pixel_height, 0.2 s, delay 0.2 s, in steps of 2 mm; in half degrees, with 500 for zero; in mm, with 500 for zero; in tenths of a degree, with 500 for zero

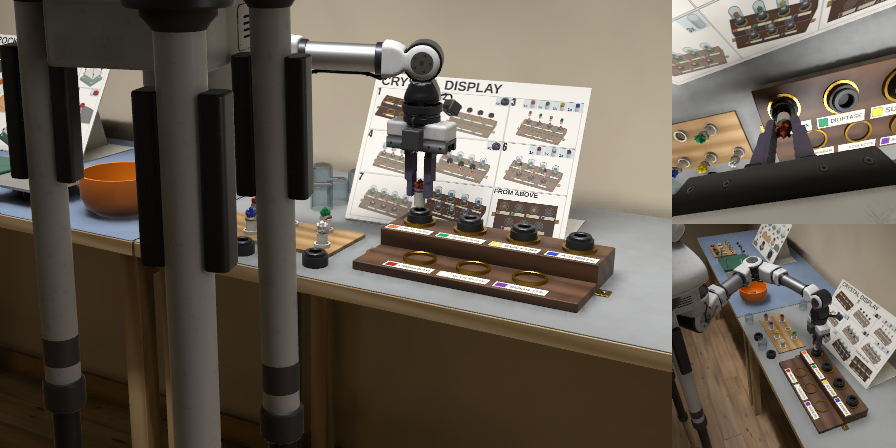R 147 448 1658, 0 100 1, 87 0 -50, 20. Base. Camera 1355, 0 29 96, 100 0 0

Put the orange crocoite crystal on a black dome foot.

R418200443500500500496 B500500500
